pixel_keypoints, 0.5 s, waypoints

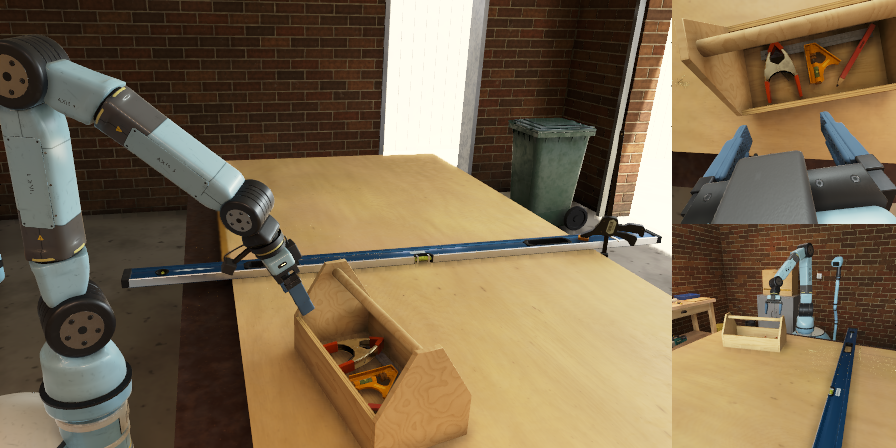R -80 146 1145, 37 79 48, 41 33 -85, 94. Camera 787, 2 -94 -35

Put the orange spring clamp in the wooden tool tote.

R420517477438570479456605478
